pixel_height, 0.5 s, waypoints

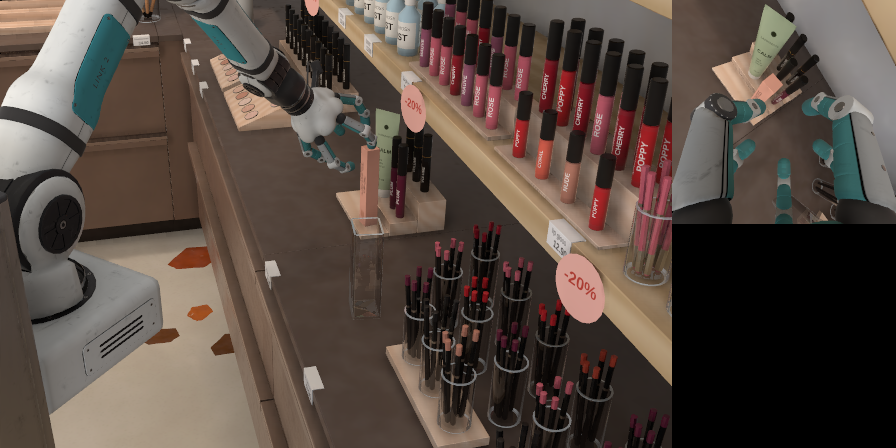R 33 647 1491, 59 69 42, 43 17 -89, 78, tips 0 -47 147, 45 -14 147, 28 38 147, -28 38 147, -45 -14 147. Camera 874, 1 48 88, 100 -1 0

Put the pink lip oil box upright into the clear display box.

R349137214509514497499t500500500i500499500m500500500r500500500l500499500
